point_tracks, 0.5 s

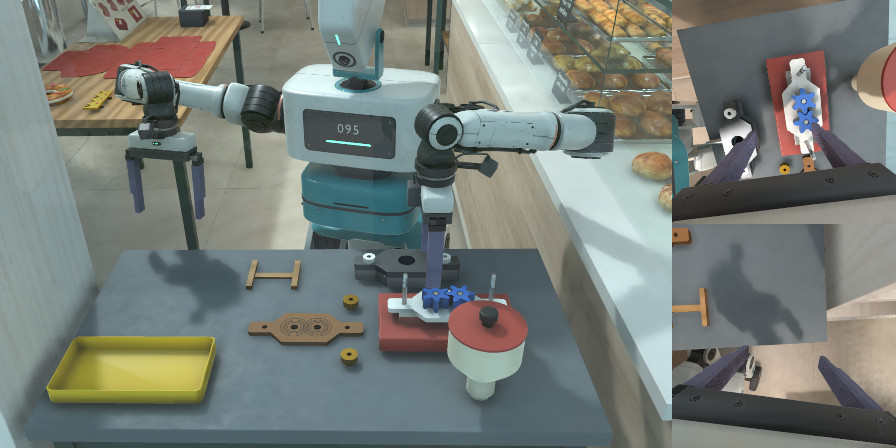R -354 -31 1402, -1 92 40, -97 -10 21, 128. L 168 68 1170, 3 86 52, -4 52 -85, 100. Base. Camera 788, -3 -85 -52
0: (162.9, 154.2, 1.354)
1: (200.8, 211.5, 1.386)
2: (136.9, 205.0, 1.418)
10: (432.9, 202.7, 1.108)
11: (432.5, 281.6, 1.119)
12: (426.9, 243.2, 1.221)
base: (0.000, 0.000, 0.000)

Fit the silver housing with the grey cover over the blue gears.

0: (163.0, 154.2, 1.354)
1: (200.9, 211.5, 1.386)
2: (136.9, 205.0, 1.418)
10: (421.6, 184.0, 1.209)
11: (421.3, 256.5, 1.220)
12: (417.0, 222.7, 1.322)
